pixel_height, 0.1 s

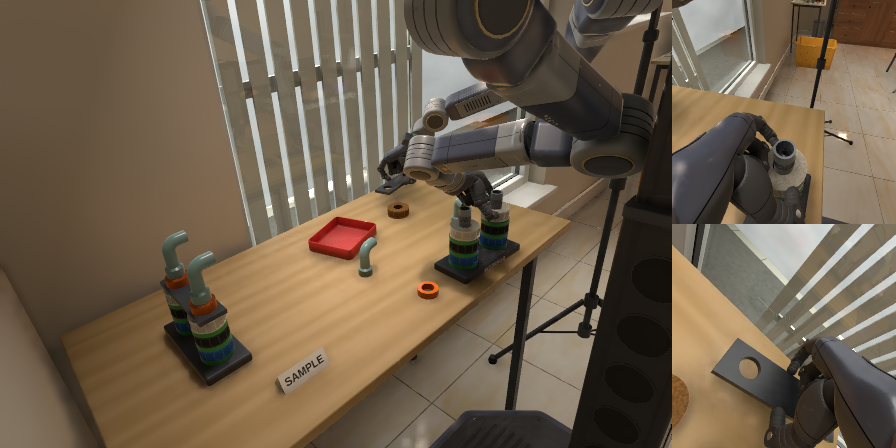R 134 497 1171, 0 100 0, -78 0 62, 27, tips 16 18 107, 16 75 108, 6 45 63, -10 43 56, -22 42 51. L 304 434 826, 57 80 -20, -33 0 -94, 33, tips 16 -15 111, 15 -80 114, 6 -45 62, -10 -43 56, -22 -42 51. Base. Camera 534, -4 46 89, 100 9 0

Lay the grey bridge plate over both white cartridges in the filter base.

R400182047500482500485t501512497i502489496m500500500r500501500l500500500 L496210101500500500503t500503506i500497506m500500500r500500500l501501501 B500500500
